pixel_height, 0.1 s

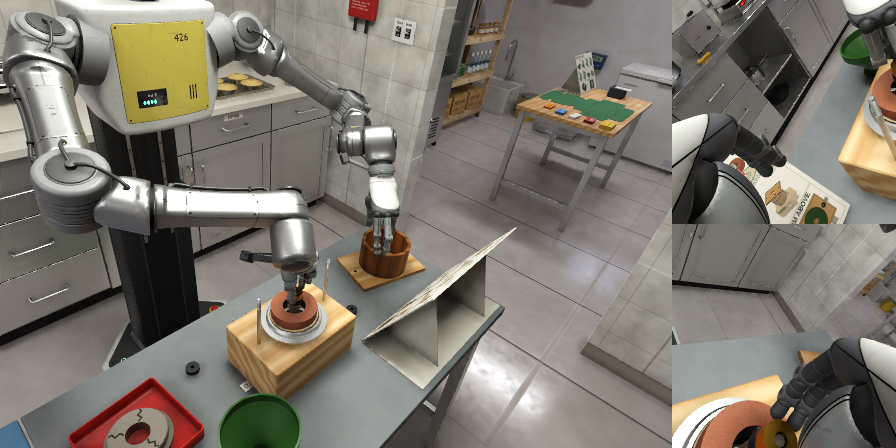R -26 650 693, 1 100 -1, 15 0 99, 35, tips 14 25 134, 25 77 135, 6 77 135, -11 43 71. L 153 601 856, 0 100 0, -20 0 98, 104, tips 9 10 133, 26 -113 135, 7 -113 135, -11 -43 72. Base. Camera 865, 6 56 83, 100 -10 0

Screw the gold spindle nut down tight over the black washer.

R295289215500439502500t500500500m500499500r500500500 L373235264t500501500i500500500m500500500r500500500 B500500500
